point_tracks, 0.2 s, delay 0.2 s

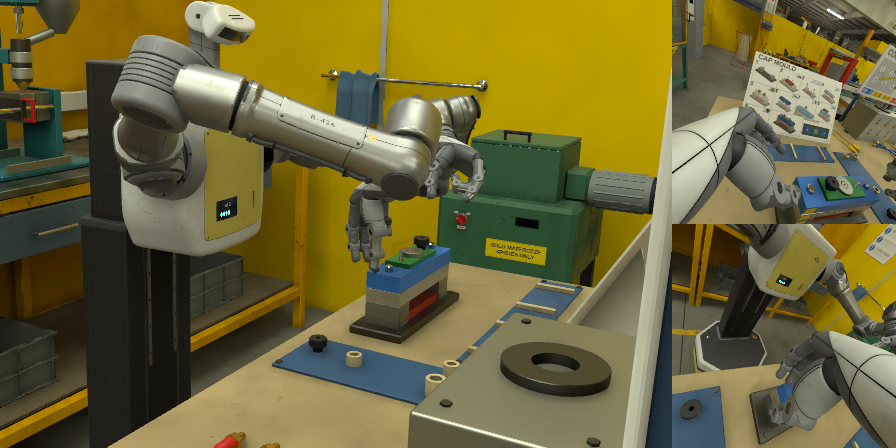R 47 50 1258, -3 97 25, -30 -25 92, 35, tips 14 25 134, 25 76 135, 6 76 135, -11 44 71. L 205 -55 1497, -36 73 -58, -90 -13 40, 30, tips 13 -18 134, 16 -83 135, 7 -47 80, -11 -43 71. Base. Camera 484, 3 -97 -24
0: (369.4, 178.3, 1.228)
1: (372.5, 261.4, 1.233)
2: (360.4, 251.1, 1.283)
3: (0.014, 0.025, 0.134)
4: (0.025, 0.076, 0.135)
5: (0.006, 0.076, 0.135)
6: (-0.011, 0.044, 0.071)
10: (466.9, 147.1, 1.566)
11: (435.4, 190.6, 1.507)
12: (462.2, 193.8, 1.487)
13: (0.013, -0.018, 0.134)
14: (0.016, -0.083, 0.135)
15: (0.007, -0.047, 0.080)
16: (-0.011, -0.043, 0.071)
base: (0.000, 0.000, 0.000)

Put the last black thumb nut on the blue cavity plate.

0: (329.2, 222.7, 1.182)
1: (331.5, 308.9, 1.186)
2: (321.4, 296.4, 1.237)
3: (0.015, 0.025, 0.134)
6: (-0.011, 0.044, 0.070)
10: (466.7, 147.0, 1.566)
11: (435.2, 190.6, 1.507)
12: (462.0, 193.9, 1.486)
13: (0.013, -0.017, 0.134)
15: (0.007, -0.047, 0.079)
